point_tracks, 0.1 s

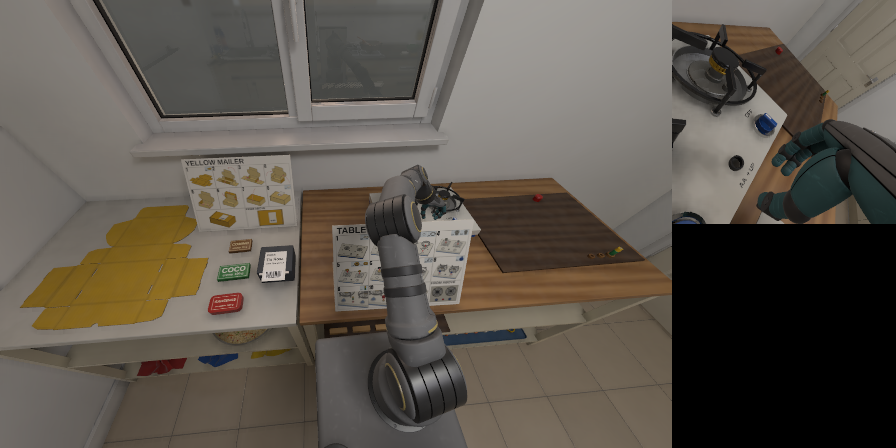R 343 -29 821, 2 66 75, 100 -5 1, 28, tips 13 19 104, 20 59 106, 5 60 105. Base. Head -6 49. Camera 754, 0 -66 -75
0: (439.2, 189.9, 0.731)
1: (422.1, 215.4, 0.821)
2: (435.0, 214.7, 0.821)
3: (0.013, 0.019, 0.104)
4: (0.020, 0.059, 0.106)
5: (0.005, 0.060, 0.105)
base: (0.000, 0.000, 0.000)
head: (-0.099, 0.851)

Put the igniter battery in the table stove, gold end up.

0: (462.8, 193.4, 0.718)
1: (442.5, 218.7, 0.808)
2: (455.8, 218.7, 0.807)
